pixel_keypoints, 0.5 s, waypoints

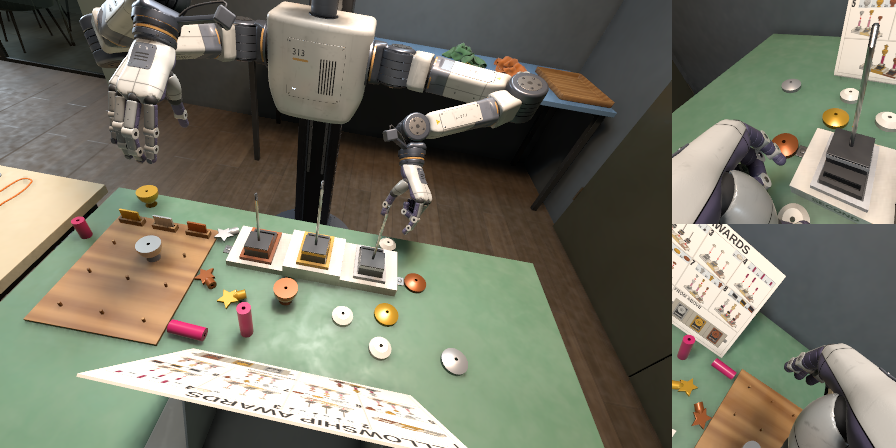R -282 -145 543, -12 71 69, -14 68 -72, 96, tips 15 -12 123, 21 106 124, 4 106 125, -13 107 122, -28 104 102. L 148 -10 805, -46 80 38, -60 -60 52, 40, tips 15 -9 124, 15 -84 126, 6 -43 74, -10 -40 66, -22 -39 60. Base. Camera 1417, 12 -71 -69

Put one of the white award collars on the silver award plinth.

R311255500 L576448559544500544566520552t500501500i500499500m500500500r500500500l500500500 B500500500
